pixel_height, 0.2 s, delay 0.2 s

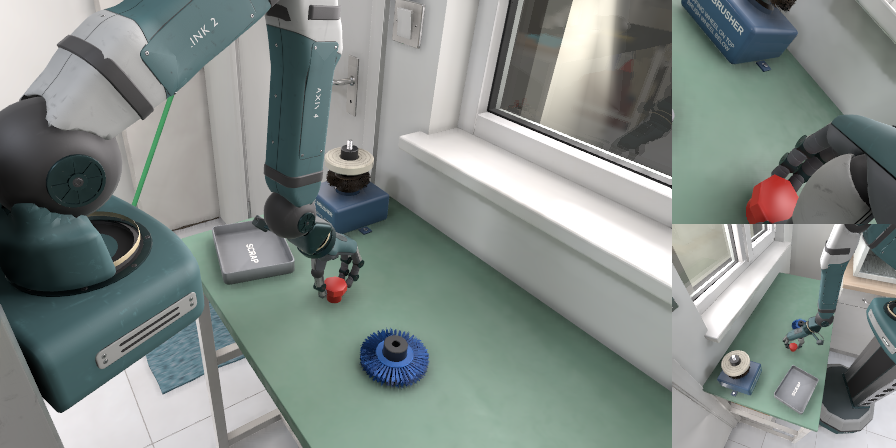R 16 590 706, 0 100 0, 71 0 70, 39, tips 15 19 124, 22 73 126, 4 73 125. Camera 625, 2 55 84, 100 -3 0

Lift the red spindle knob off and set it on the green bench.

R333283035500500500512t500493500i500508500m500507500
